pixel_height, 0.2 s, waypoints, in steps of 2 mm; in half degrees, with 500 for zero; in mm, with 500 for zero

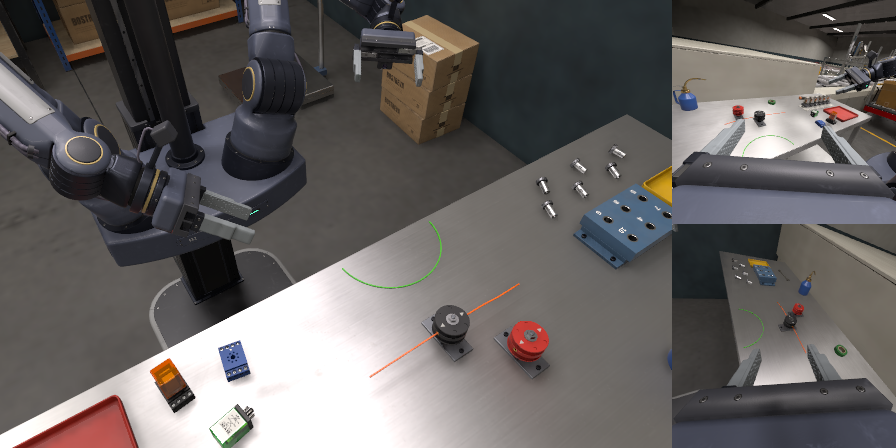R -134 539 481, 87 49 1, 21 -35 -91, 66. L 105 537 866, -3 13 -99, -100 -6 2, 110. Camera 1657, 0 75 66, 100 0 0

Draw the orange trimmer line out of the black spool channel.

R275236549494500512500 L387076560
